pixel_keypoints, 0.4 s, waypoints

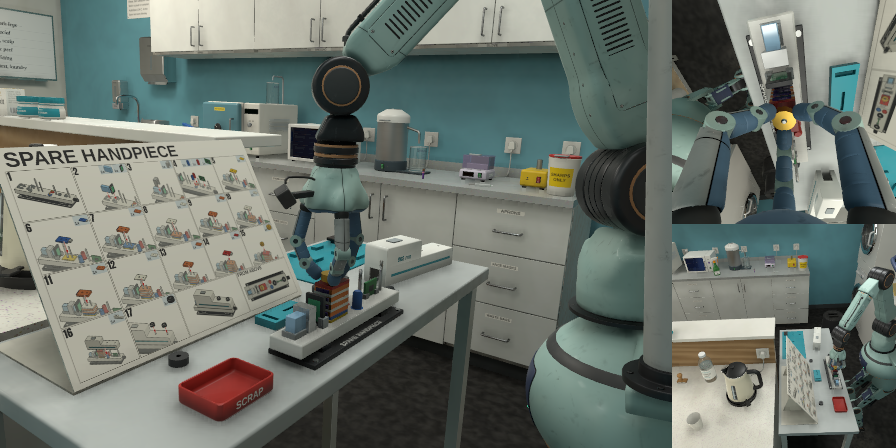R -8 66 743, -5 97 22, -29 -22 93, 22, tips 0 -18 146, 16 10 146, -17 10 145. Base. Camera 327, 4 -98 -22

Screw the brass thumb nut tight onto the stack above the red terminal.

R498443500494573512492565490t500513493i482489490m517489491
